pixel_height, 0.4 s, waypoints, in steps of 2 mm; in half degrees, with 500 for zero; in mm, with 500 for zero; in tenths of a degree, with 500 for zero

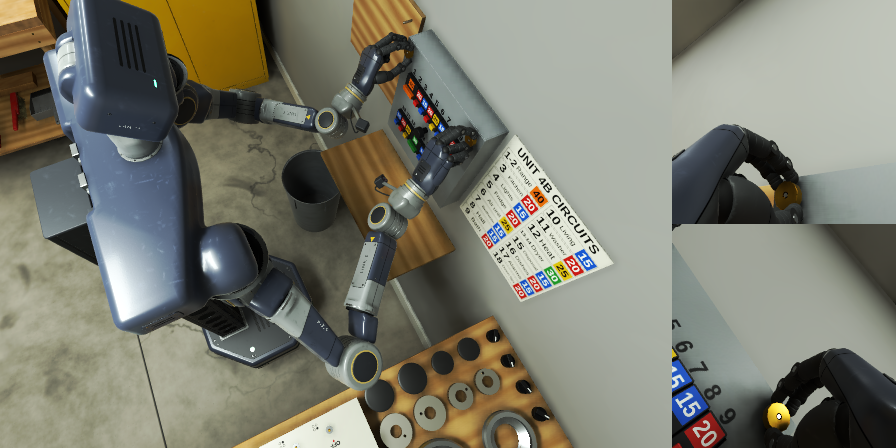R 300 658 468, 91 0 41, -18 -91 38, 19, tips 16 32 123, 24 67 125, 6 65 125, -10 40 61, -21 40 55. L 187 657 713, 91 0 42, 17 91 -38, 18, tips 15 -32 123, 24 -63 125, 6 -67 125, -10 -40 60, -21 -40 55. Base. Camera 1989, 3 92 39, 100 -3 0

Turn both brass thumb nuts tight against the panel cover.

R466143662534500516484t501522493i498484495m500486494r500501496l500500497 L405056662533500516485t502480492i497516494m500515494r500499497l500499497 B500500500
